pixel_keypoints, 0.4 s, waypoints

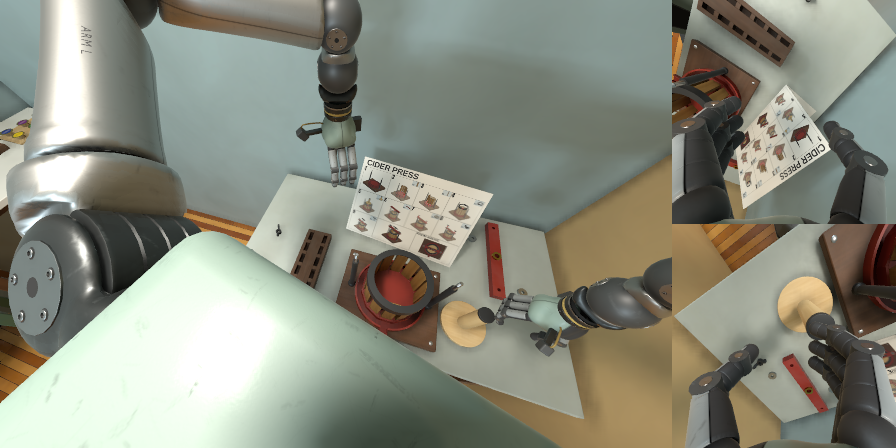R 458 249 555, 0 53 85, -74 -57 36, 58, tips 0 -39 145, 23 37 147, 0 37 147, -23 37 147. L 6 -160 608, 1 53 85, -22 -83 52, 95, tips 0 57 145, 23 -56 147, 0 -56 147, -23 -56 147. Base. Camera 802, 0 -53 -85

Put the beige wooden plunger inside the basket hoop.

R690613560674644553640617545t500499500r500500500 L500351503496388506506435499t500500500i500500500m500500500r500500500 B500500500
